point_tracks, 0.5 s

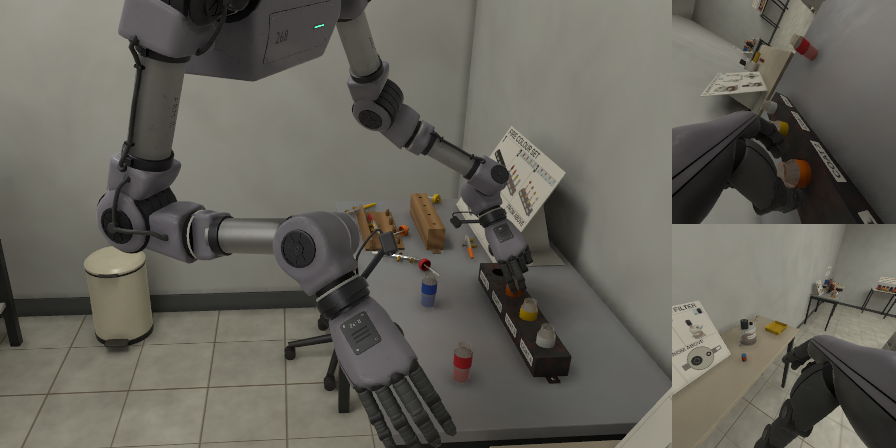R 99 205 777, 44 75 49, 27 40 -87, 96, tips 15 -12 123, 26 105 124, 5 106 125, -16 106 122, -40 102 103. L 407 130 1514, 40 82 41, -8 -42 91, 50, tips 15 -14 124, 23 -79 125, 5 -79 125, -11 -40 66, -27 -37 59. Base. Camera 826, 1 -91 -42
0: (376.9, 328.1, 0.718)
1: (400.7, 367.4, 0.827)
2: (438.7, 429.9, 0.726)
3: (0.015, -0.012, 0.123)
4: (0.026, 0.105, 0.124)
5: (0.005, 0.106, 0.125)
6: (-0.016, 0.106, 0.122)
7: (-0.040, 0.102, 0.103)
10: (496.1, 237.1, 1.465)
11: (506.5, 272.0, 1.546)
12: (516.5, 287.0, 1.482)
13: (0.015, -0.014, 0.124)
14: (0.023, -0.079, 0.125)
15: (0.005, -0.079, 0.125)
16: (-0.011, -0.040, 0.066)
17: (-0.027, -0.037, 0.059)
base: (0.000, 0.000, 0.000)

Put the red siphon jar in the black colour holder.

10: (477.7, 237.1, 1.399)
11: (493.4, 274.8, 1.474)
12: (498.7, 290.9, 1.408)
14: (0.024, -0.080, 0.125)
15: (0.005, -0.080, 0.125)
